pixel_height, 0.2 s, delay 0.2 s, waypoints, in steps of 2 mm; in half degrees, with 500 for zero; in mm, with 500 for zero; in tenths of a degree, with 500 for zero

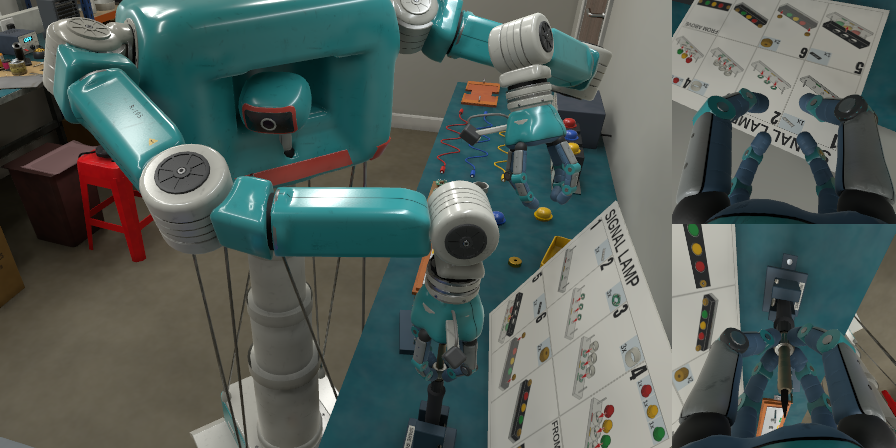R 127 521 479, 0 100 0, -62 -1 78, 12, tips 0 -13 123, 13 0 123, 0 13 123, -12 0 123. L 293 390 674, 19 88 -44, -57 46 68, 40, tips 0 27 123, 26 0 123, 0 -26 123, -26 0 123. Base. Camera 1489, 0 54 84, 100 1 0

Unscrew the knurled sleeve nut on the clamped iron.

R439365484501402499488t500511494i483499491m500485491r515500491 L544196550499501501501t500500500i500500500m500500500r500500500 B500500500
